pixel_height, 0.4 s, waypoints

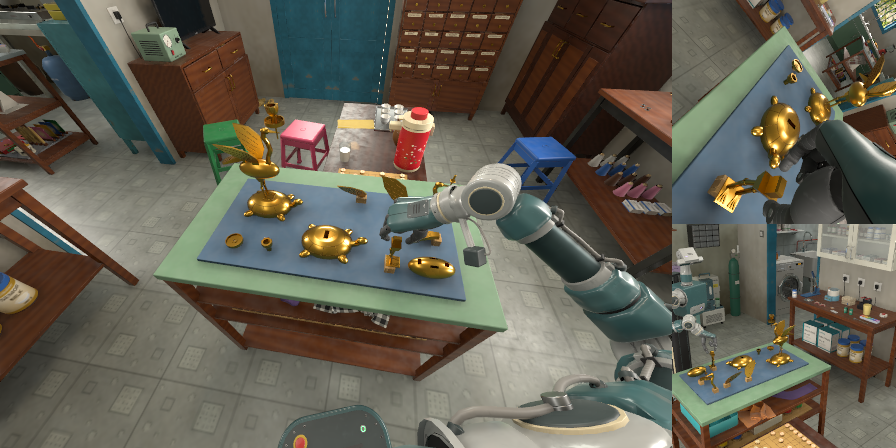R 141 443 338, 4 96 26, -99 0 17, 20, tips 15 22 124, 15 71 125, 6 43 74, -10 40 66, -21 39 60. Base. Camera 585, 0 76 65, 100 0 0

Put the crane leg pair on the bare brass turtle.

R397239135500500500499t500500500i500500500m500500500l500500500 B500500500
